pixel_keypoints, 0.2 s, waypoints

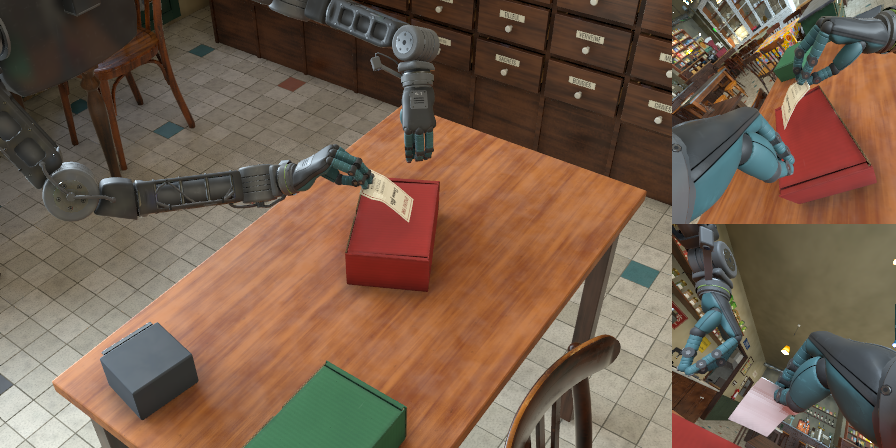R 60 -90 1533, 93 36 4, 29 -67 -68, 0, tips 15 37 124, 20 47 125, 4 49 125, -12 47 121. L 156 -142 1636, 5 79 62, -2 -62 79, 0, tips 15 -41 124, 21 -51 126, 4 -50 125, -12 -51 122. Base. Camera 1914, -5 -76 -65

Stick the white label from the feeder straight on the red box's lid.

R484390504540428505543417506t501512496i500492497m500496498r500500500 L575319500574392499575400499t501496499i500504499m500499500r500499500 B500500500
